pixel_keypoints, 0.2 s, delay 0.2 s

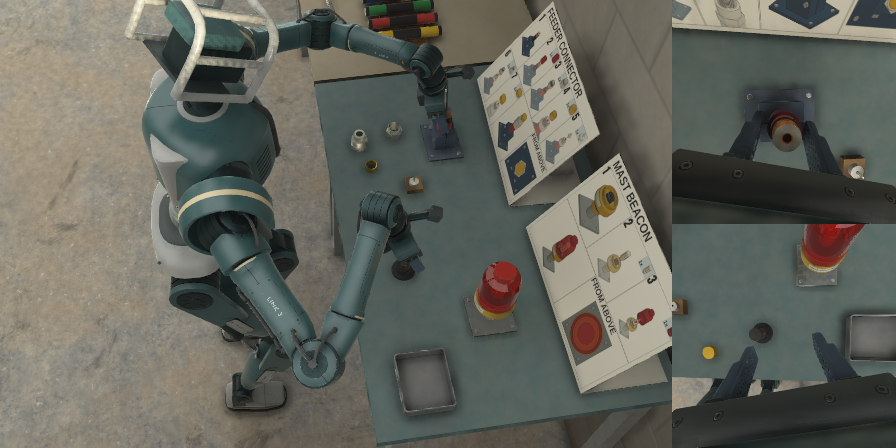R 154 58 1576, 34 41 85, 35 78 -52, 67. L 272 -260 1919, 31 54 78, -10 83 -54, 47. Base. Camera 1564, -1 -54 -84

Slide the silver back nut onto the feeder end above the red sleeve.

L595284489 B500500500
